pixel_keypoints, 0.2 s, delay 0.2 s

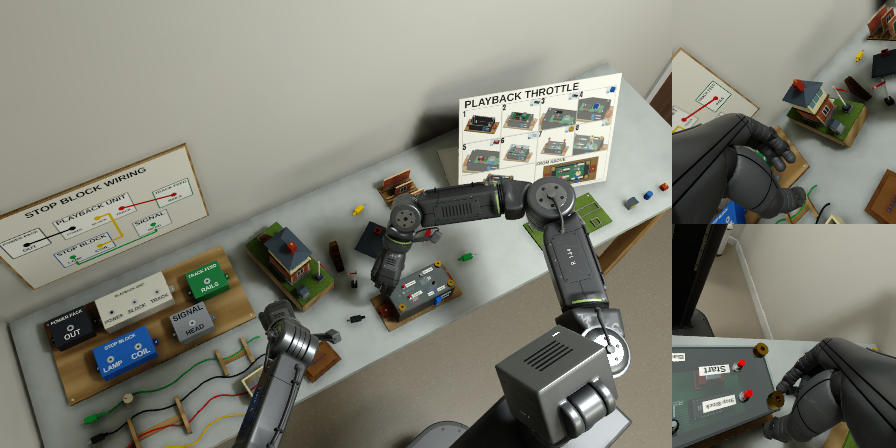R 126 144 1440, -2 49 87, -35 81 -46, 17, tips 7 16 106, 13 55 105, 5 36 62, -8 34 55, -18 33 49. L -98 205 1229, -2 48 88, 35 82 -45, 24, tips 13 -21 104, 20 -57 105, 5 -58 105, -8 -34 55, -18 -33 50. Base. Camera 2256, 2 -49 -87

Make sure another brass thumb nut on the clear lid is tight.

R558559499555583498551599500t506505499i500503500m500500500r500500500l500500500 L448620499455671498447637500t500500500m500500500r500500499l500500500 B500500500
